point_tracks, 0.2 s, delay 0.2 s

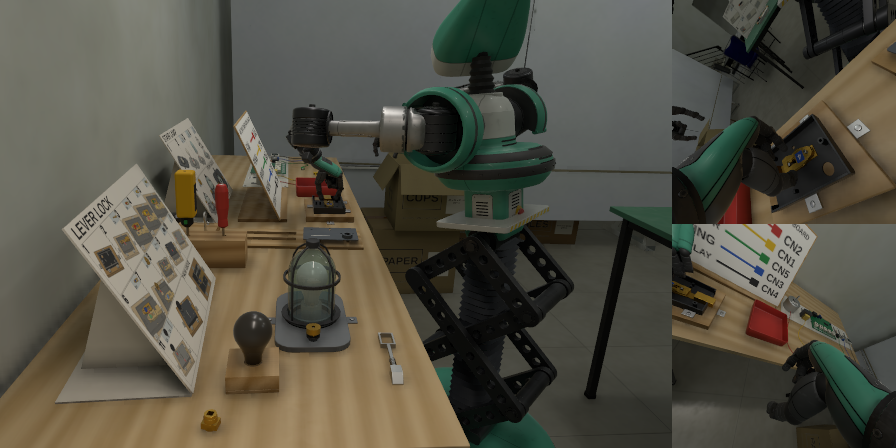R 183 -258 1894, -5 95 32, -96 -13 25, 34, tips 15 13 125, 15 80 126, 6 44 74, -10 40 66, -21 39 59. L -23 -91 1671, -8 86 50, -99 -1 -14, 19, tips 15 -23 125, 15 -70 125, 7 -44 70, -10 -40 62, -21 -39 55. Base. Camera 488, 4 -95 -31
0: (387.4, 119.7, 1.856)
1: (392.1, 153.5, 1.887)
2: (377.6, 152.1, 1.900)
3: (0.015, 0.013, 0.125)
4: (0.015, 0.080, 0.126)
5: (0.006, 0.044, 0.074)
6: (-0.010, 0.040, 0.066)
7: (-0.021, 0.039, 0.059)
10: (330.6, 160.8, 1.610)
11: (321.9, 194.9, 1.668)
12: (333.7, 195.0, 1.673)
13: (0.015, -0.023, 0.125)
14: (0.015, -0.070, 0.125)
15: (0.007, -0.044, 0.070)
16: (-0.010, -0.040, 0.062)
17: (-0.021, -0.039, 0.055)
base: (0.000, 0.000, 0.000)

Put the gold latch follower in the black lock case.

0: (398.5, 119.1, 1.905)
1: (402.3, 152.4, 1.929)
2: (389.4, 150.4, 1.956)
4: (0.016, 0.081, 0.126)
6: (-0.010, 0.040, 0.065)
10: (331.4, 139.5, 1.590)
11: (322.5, 174.7, 1.648)
12: (334.6, 174.9, 1.653)
13: (0.015, -0.024, 0.125)
15: (0.007, -0.044, 0.073)
16: (-0.010, -0.040, 0.065)
17: (-0.021, -0.038, 0.058)
